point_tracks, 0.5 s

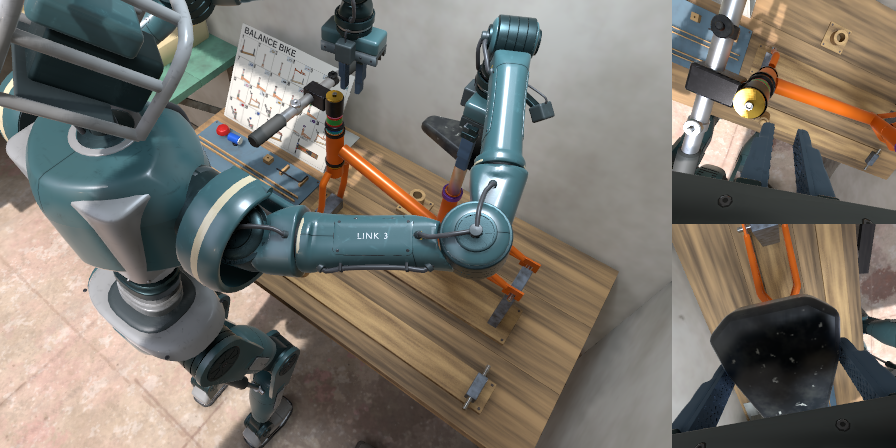R 249 -140 847, 0 58 81, -61 65 -46, 96. L 31 -275 940, -1 57 82, 89 38 -26, 20. Base. Camera 1106, 0 -57 -82
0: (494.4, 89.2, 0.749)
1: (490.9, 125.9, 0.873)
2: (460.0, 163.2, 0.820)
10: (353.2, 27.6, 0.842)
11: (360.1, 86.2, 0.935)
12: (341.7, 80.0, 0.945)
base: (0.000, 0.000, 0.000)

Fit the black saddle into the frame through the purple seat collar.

0: (490.5, 98.6, 0.765)
1: (486.3, 134.9, 0.887)
2: (458.4, 168.8, 0.838)
10: (353.0, 27.6, 0.842)
11: (359.9, 86.2, 0.935)
12: (341.6, 80.0, 0.945)
